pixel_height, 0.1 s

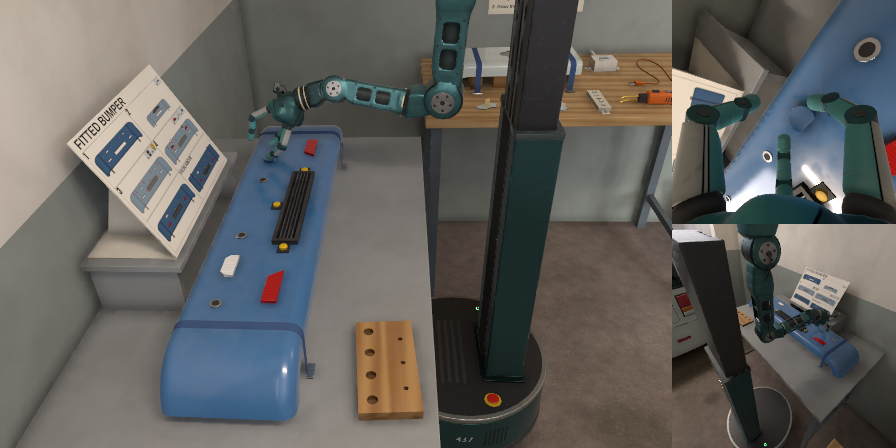R -225 683 1398, -59 80 5, 80 60 -1, 63, tips 0 -40 153, 34 20 153, -34 20 153. Base. Camera 845, -3 56 83, 100 6 0

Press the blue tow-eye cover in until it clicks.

R262138170509497493501t500500500i500500500m500500500 B500500500
